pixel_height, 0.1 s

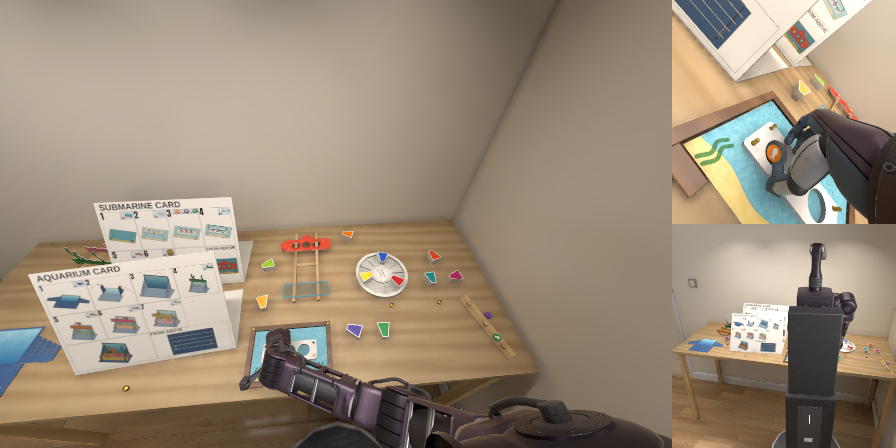R -166 755 233, 1 100 0, -33 0 94, 16, tips 14 20 91, 14 59 91, 5 37 62, -8 34 56, -18 33 50. Base. Camera 764, 0 71 70, 100 0 0

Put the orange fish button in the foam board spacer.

R278348019500500500502t499498500i499502501m500500499r500500500l500500500 B500500500
